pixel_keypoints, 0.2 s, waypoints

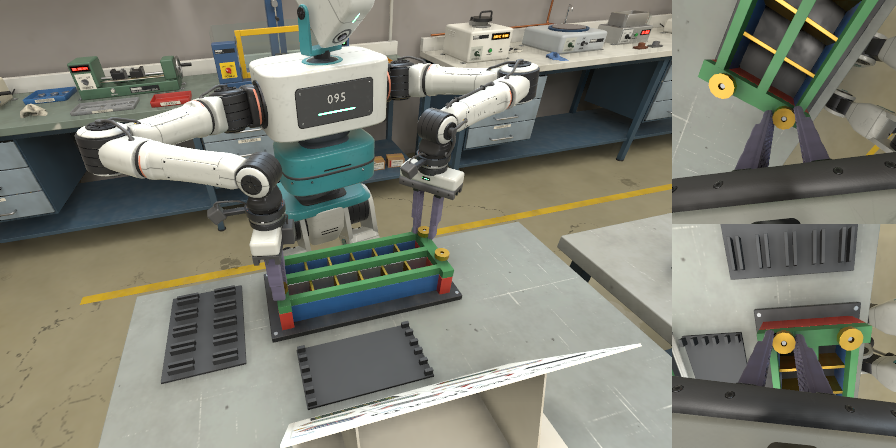R -115 129 757, 4 81 59, -3 -59 81, 30. L 213 14 889, 4 81 59, -79 -33 51, 30. Base. Camera 1464, -4 -81 -59

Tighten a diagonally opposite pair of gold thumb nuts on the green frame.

R435524500442609494444576506 L592443500575501503598514497 B500500500
